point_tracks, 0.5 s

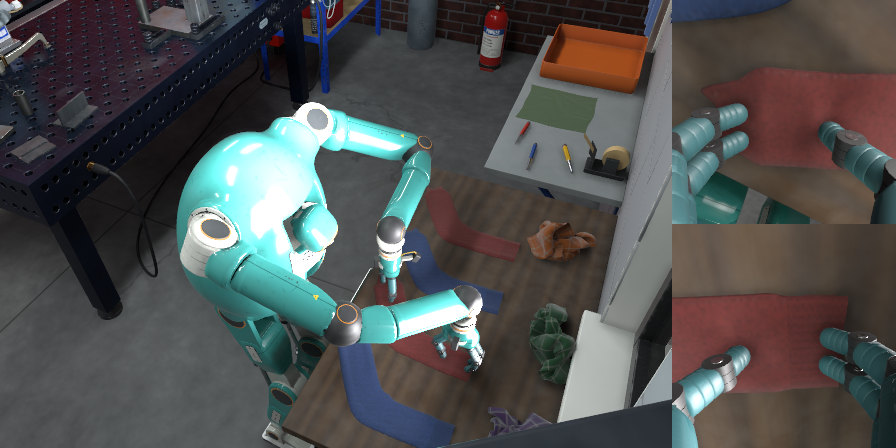R 303 341 1463, 5 71 70, 88 30 -37, 52, tips 0 -34 145, 12 34 146, -12 34 146. L 150 181 1636, 5 71 70, 10 70 -71, 52, tips 0 35 145, 12 -35 146, -12 -35 146. Base. Camera 2078, -4 -71 -70
0: (459.8, 330.1, 1.379)
1: (441.7, 352.5, 1.476)
2: (468.8, 363.4, 1.450)
3: (0.000, -0.034, 0.145)
4: (0.012, 0.034, 0.146)
5: (-0.012, 0.034, 0.146)
10: (388.9, 258.8, 1.551)
11: (390.2, 297.1, 1.610)
12: (386.1, 277.3, 1.661)
13: (0.000, 0.035, 0.145)
14: (0.012, -0.035, 0.146)
15: (-0.012, -0.035, 0.146)
base: (0.000, 0.000, 0.000)

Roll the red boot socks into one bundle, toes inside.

0: (459.9, 330.4, 1.380)
1: (447.0, 354.9, 1.471)
2: (463.5, 361.5, 1.455)
3: (0.000, -0.020, 0.144)
4: (0.012, 0.022, 0.145)
5: (-0.012, 0.022, 0.145)
10: (389.0, 259.1, 1.553)
11: (389.3, 293.1, 1.623)
12: (387.0, 281.9, 1.652)
13: (0.000, 0.018, 0.143)
14: (0.012, -0.020, 0.145)
15: (-0.012, -0.020, 0.145)
